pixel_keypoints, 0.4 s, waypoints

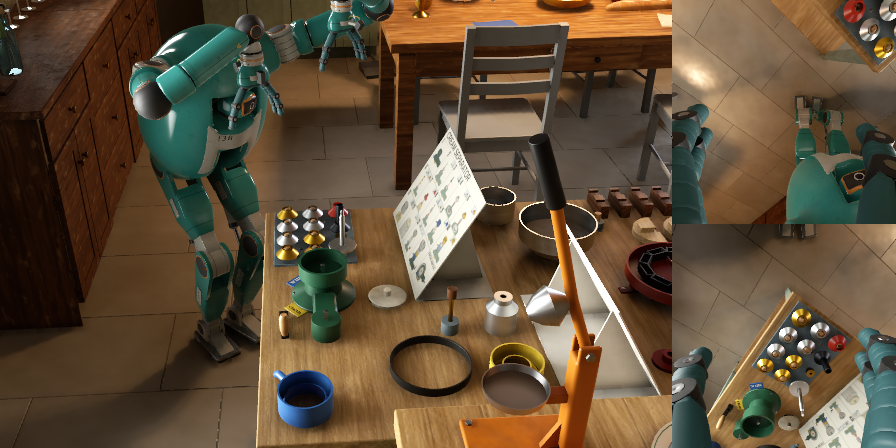R -212 -285 2080, 1 86 51, 75 -35 56, 126, tips 0 -75 146, 12 74 147, -12 74 147. L 18 -473 2276, 2 86 51, -75 34 -56, 126, tips 0 75 145, 12 -74 147, -12 -74 147. Base. Camera 1871, -2 -86 -51

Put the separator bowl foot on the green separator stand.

R416273500397349500441327500 L505193500486264500524246500 B517431572
